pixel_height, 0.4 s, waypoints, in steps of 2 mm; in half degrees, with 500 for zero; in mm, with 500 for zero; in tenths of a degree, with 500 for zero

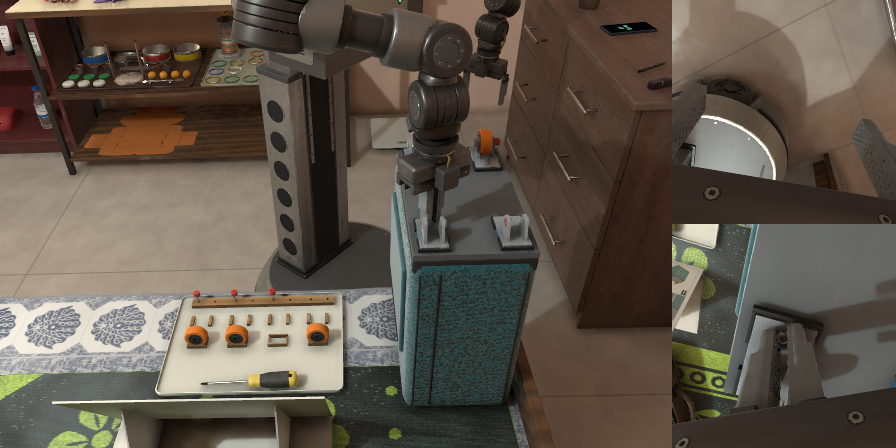R 136 616 814, 0 100 -1, 87 0 50, 8. L 423 847 1726, -1 100 0, 77 0 -63, 110. Base. Camera 1521, -2 61 79, 100 4 0

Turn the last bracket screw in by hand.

R429215452499453500515 L482095337 B500500500
